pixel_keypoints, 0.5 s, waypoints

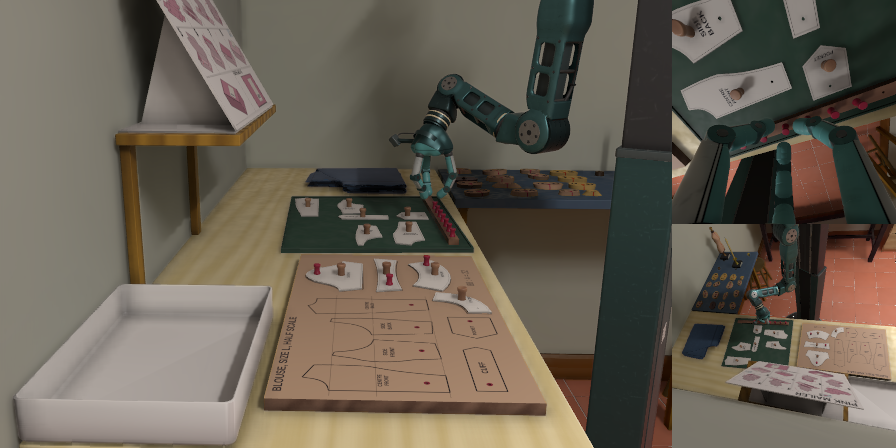R 227 -77 1647, 2 97 26, 78 -18 60, 26, tips 0 -22 152, 18 11 153, -18 11 152. Base. Camera 455, 0 -96 -27

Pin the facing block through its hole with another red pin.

R599381569591452571603449564t500500500i500500500m501500500 B500500500
